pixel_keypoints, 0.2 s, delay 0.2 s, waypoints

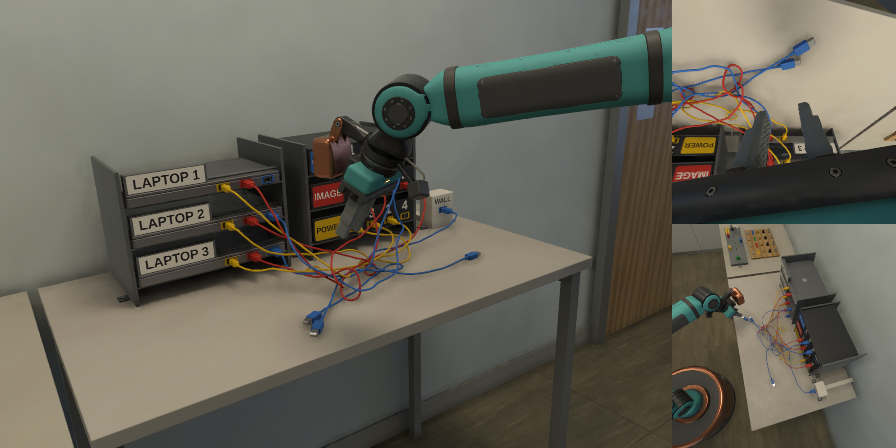R 23 4 951, -35 79 51, -53 27 -80, 31. Camera 471, -5 -95 -30

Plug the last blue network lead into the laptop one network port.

R536416518511504506504518500
